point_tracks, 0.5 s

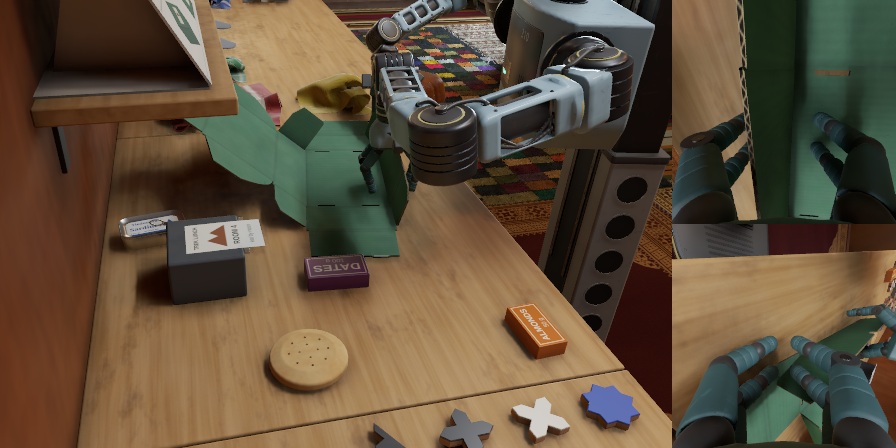R 115 -225 1423, 2 98 -18, 5 -18 -98, 13, tips 19 -14 131, 19 15 131, -19 15 131, -19 -14 131. L 107 -83 1220, 3 84 54, -100 6 -3, 60, tips 19 38 131, 19 -38 131, -19 -38 131, -19 39 131. Base. Camera 1396, 3 -85 -53
0: (383.5, 75.3, 1.445)
1: (384.1, 127.0, 1.439)
2: (386.0, 122.2, 1.407)
3: (0.019, -0.014, 0.131)
4: (0.019, 0.015, 0.131)
5: (-0.019, 0.015, 0.131)
6: (-0.019, -0.014, 0.131)
10: (390.9, 123.6, 1.156)
11: (369.5, 181.6, 1.219)
12: (410.0, 179.4, 1.222)
13: (0.019, 0.038, 0.131)
14: (0.019, -0.038, 0.131)
15: (-0.019, -0.038, 0.131)
16: (-0.019, 0.039, 0.131)
base: (0.000, 0.000, 0.000)

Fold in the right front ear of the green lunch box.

0: (362.5, 69.2, 1.359)
1: (361.5, 125.3, 1.378)
2: (363.0, 123.2, 1.346)
5: (-0.019, 0.015, 0.132)
10: (389.8, 126.9, 1.159)
11: (370.4, 184.8, 1.223)
12: (410.2, 181.8, 1.224)
13: (0.019, 0.037, 0.131)
16: (-0.019, 0.038, 0.131)
